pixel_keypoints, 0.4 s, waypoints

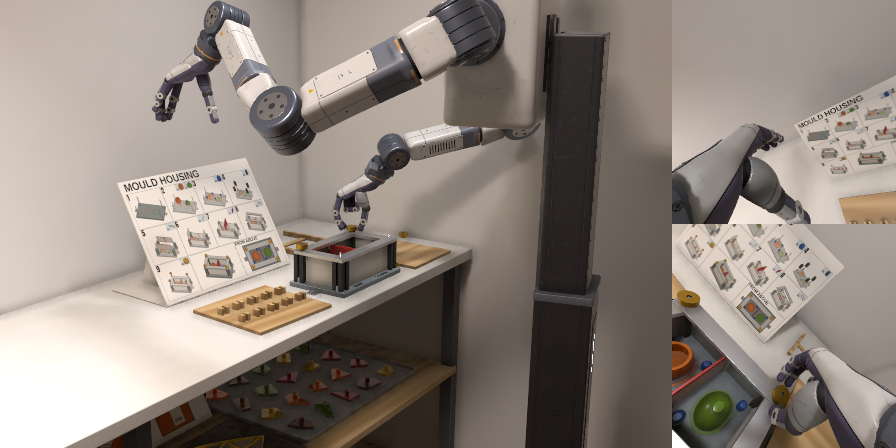R 40 3 2251, 0 97 25, -92 -10 37, 34, tips 15 22 124, 24 71 125, 6 71 125, -10 40 66, -21 39 59. L -307 -227 1857, 0 97 25, 91 10 -39, 96, tips 15 12 123, 21 -106 124, 4 -106 125, -13 -107 122, -28 -104 102. Base. Camera 666, 0 -97 -25

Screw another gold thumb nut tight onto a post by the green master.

R515433500523502501506500499t500504500i500496500m500495500r500500500l500500500 L352252500 B500500500
